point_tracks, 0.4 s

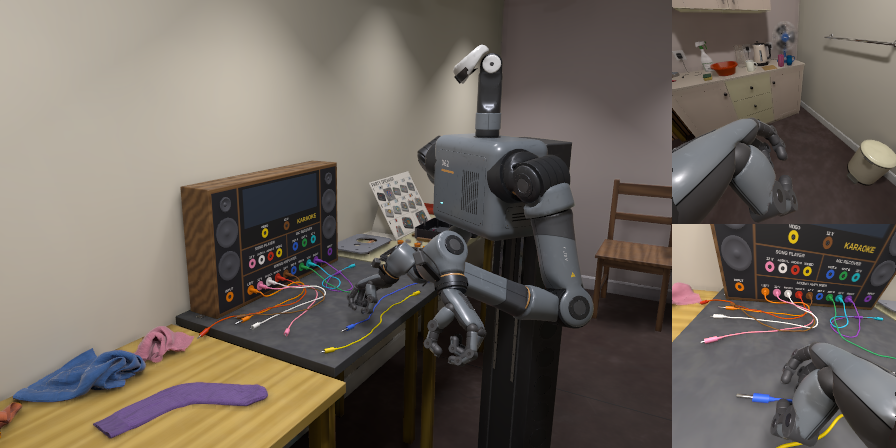R 70 267 1616, -30 95 -9, -53 -8 84, 10, tips 17 28 108, 26 65 109, 6 44 76, -13 40 67. L 201 254 993, -45 89 -9, -70 -29 65, 10, tips 18 -28 107, 26 -64 109, 6 -44 75, -13 -40 67. Base. Camera 702, -1 -97 -25
0: (369.9, 273.3, 1.628)
1: (361.0, 312.6, 1.604)
2: (355.3, 310.3, 1.629)
3: (0.017, 0.028, 0.108)
4: (0.026, 0.065, 0.109)
5: (0.006, 0.044, 0.076)
6: (-0.013, 0.040, 0.067)
10: (470.7, 301.3, 1.004)
11: (436.5, 356.2, 1.003)
12: (450.1, 363.6, 0.984)
13: (0.018, -0.028, 0.107)
14: (0.026, -0.064, 0.109)
15: (0.006, -0.044, 0.075)
16: (-0.013, -0.040, 0.067)
base: (0.000, 0.000, 0.000)

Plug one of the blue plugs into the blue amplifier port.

0: (370.1, 280.3, 1.631)
1: (361.4, 319.6, 1.606)
2: (355.6, 317.3, 1.632)
3: (0.017, 0.027, 0.108)
4: (0.025, 0.066, 0.109)
5: (0.006, 0.044, 0.075)
10: (470.6, 301.2, 1.004)
11: (436.6, 356.1, 1.003)
12: (450.0, 363.4, 0.984)
13: (0.018, -0.027, 0.107)
